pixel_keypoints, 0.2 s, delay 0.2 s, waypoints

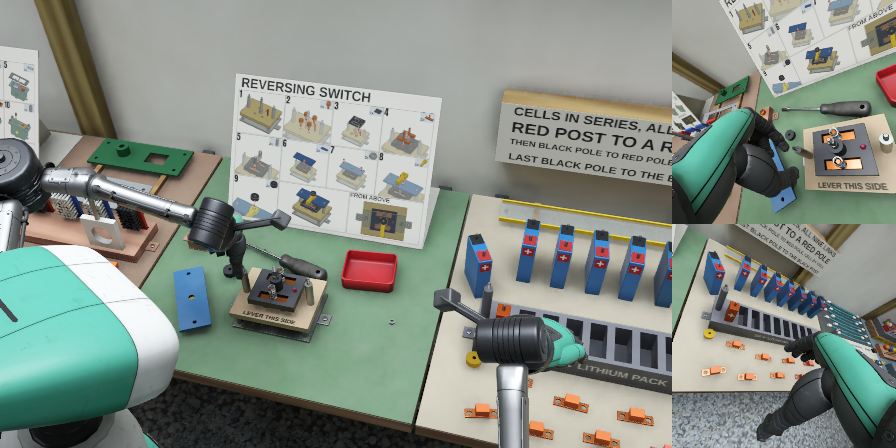R 262 205 1007, 5 72 69, 68 -53 50, 96, tips 15 -12 123, 21 106 124, 4 106 125, -13 107 122, -28 104 102. L -170 70 1299, 5 73 68, 13 67 -73, 13, tips 15 -26 124, 16 -65 125, 6 -43 73, -10 -40 66, -21 -39 59. Base. Camera 1926, -5 -72 -69

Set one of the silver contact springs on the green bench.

R703641500 L406479487420562491411549485t499499500i500499500m500500500r500500499l500500501 B500500500
